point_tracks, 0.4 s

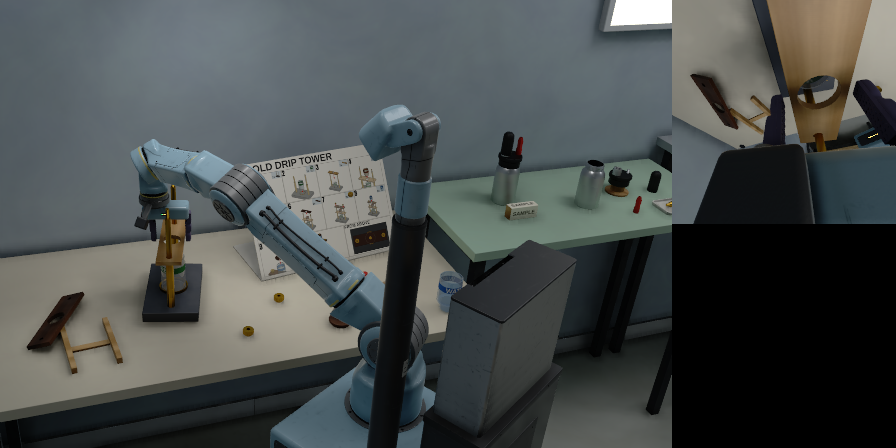R -424 27 1921, -6 87 50, 99 0 12, 68. Base. Camera 1159, 6 -87 -49
0: (152.8, 189.4, 1.861)
1: (136.4, 234.5, 1.916)
2: (174.4, 234.5, 1.926)
base: (0.000, 0.000, 0.000)

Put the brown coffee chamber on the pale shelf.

0: (159.3, 163.2, 1.838)
1: (141.7, 209.6, 1.892)
2: (181.8, 209.7, 1.903)
